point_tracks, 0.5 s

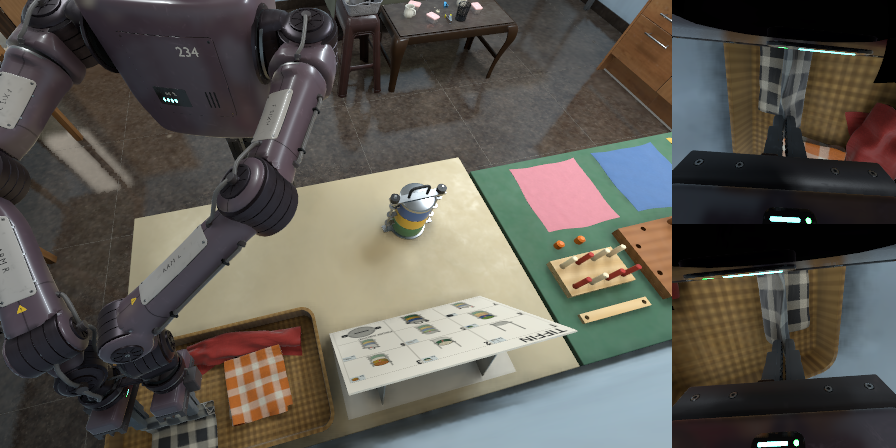R -398 400 646, 9 79 60, 23 57 -79, 3. L -298 378 658, 9 80 60, -22 -57 79, 3. Base. Camera 844, 1 -51 -86
0: (108.8, 391.8, 0.573)
1: (141.0, 413.5, 0.655)
2: (138.0, 425.7, 0.637)
10: (168.0, 376.0, 0.587)
11: (192.0, 399.9, 0.667)
12: (190.5, 411.3, 0.649)
base: (0.000, 0.000, 0.000)

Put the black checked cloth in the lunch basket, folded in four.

0: (117.9, 378.1, 0.607)
1: (147.6, 399.0, 0.691)
2: (145.4, 409.1, 0.674)
10: (173.7, 364.3, 0.619)
11: (196.2, 386.5, 0.703)
12: (195.2, 395.7, 0.687)
